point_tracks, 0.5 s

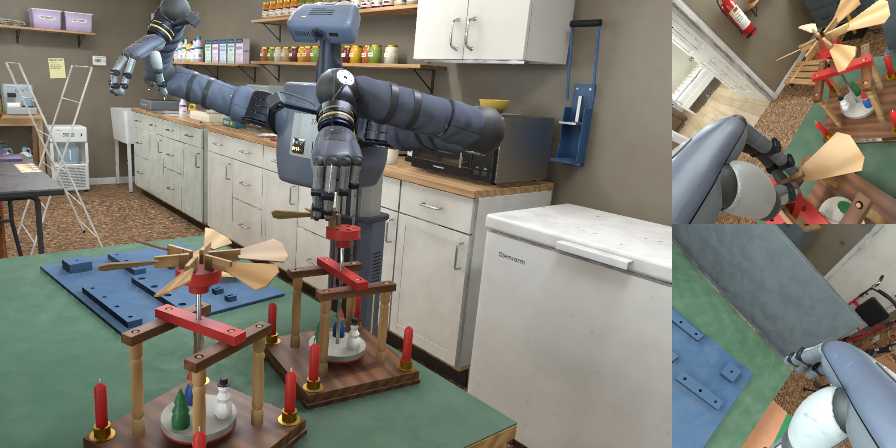R -463 -319 1392, -5 97 24, -66 15 -74, 96, tips 15 -12 123, 21 106 124, 4 106 125, -13 107 122, -28 104 102. L -20 -20 906, -5 99 13, -3 -13 99, 0, tips 15 -39 124, 23 -53 126, 7 -54 125, -10 -43 56, -22 -42 51. Base. Camera 466, 5 -97 -24
0: (140.3, 37.3, 1.363)
1: (162.9, 90.2, 1.435)
2: (119.2, 89.3, 1.350)
3: (0.015, -0.012, 0.123)
4: (0.021, 0.106, 0.124)
5: (0.004, 0.106, 0.125)
6: (-0.013, 0.107, 0.122)
7: (-0.028, 0.104, 0.102)
10: (325.9, 132.1, 0.890)
11: (321.9, 209.2, 0.916)
12: (322.0, 210.7, 0.896)
13: (0.015, -0.039, 0.124)
14: (0.023, -0.053, 0.126)
15: (0.007, -0.054, 0.125)
16: (-0.010, -0.043, 0.056)
17: (-0.022, -0.042, 0.051)
base: (0.000, 0.000, 0.000)

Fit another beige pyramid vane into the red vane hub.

0: (140.4, 37.3, 1.363)
1: (162.9, 90.2, 1.435)
2: (119.2, 89.2, 1.350)
10: (326.5, 134.7, 0.892)
11: (322.0, 211.8, 0.916)
12: (322.1, 213.0, 0.896)
13: (0.017, -0.054, 0.119)
14: (0.022, -0.046, 0.123)
15: (0.006, -0.046, 0.121)
16: (-0.010, -0.043, 0.055)
17: (-0.021, -0.041, 0.051)
